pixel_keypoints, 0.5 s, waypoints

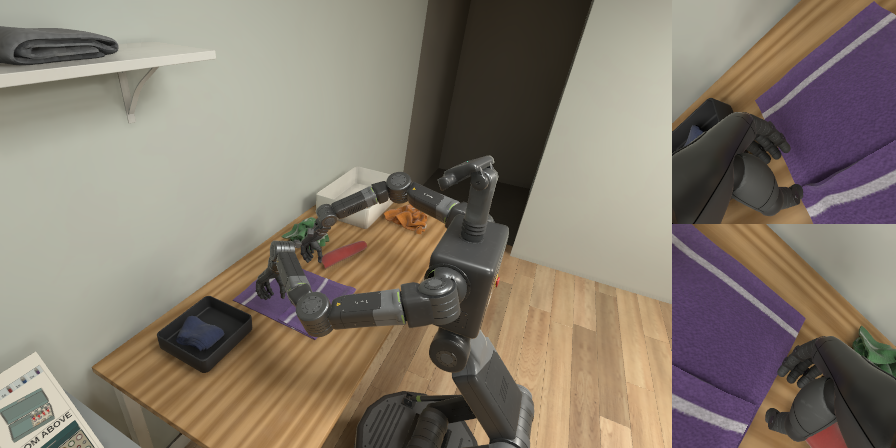R -93 149 1644, 20 91 36, -85 -2 53, 41, tips 14 19 124, 21 75 125, 4 74 125, -13 75 122, -28 77 109. L -219 258 1444, 21 91 37, 85 2 -53, 41, tips 15 -19 125, 21 -75 125, 4 -75 125, -12 -75 121, -27 -77 109. Base. Camera 1052, 5 -86 -50

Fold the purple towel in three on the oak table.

R460507504470547511455541511t500495500i500504500m500505500r500505500l500505500 L420553506432596515417589514t500504500i500496500m500495500r500495500l500496500 B500500500
